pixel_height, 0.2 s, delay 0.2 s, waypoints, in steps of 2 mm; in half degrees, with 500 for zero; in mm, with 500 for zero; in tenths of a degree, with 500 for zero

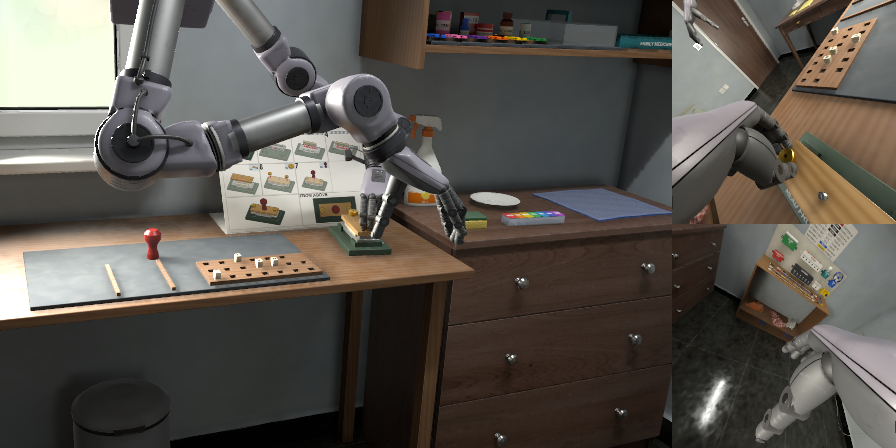R 140 341 1109, 0 100 0, 99 0 15, 96, tips 15 -12 123, 26 105 124, 5 106 125, -16 106 122, -40 102 103. L 108 541 1803, 0 100 0, 10 0 100, 18, tips 15 -30 124, 22 -63 125, 5 -64 125, -12 -43 56, -28 -40 51. Base. Camera 1413, 2 29 96, 100 -6 0

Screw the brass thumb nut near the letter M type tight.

R414231536t500500500 L366223436501434500503t500502500i500498500m500499500r500502500l500501500
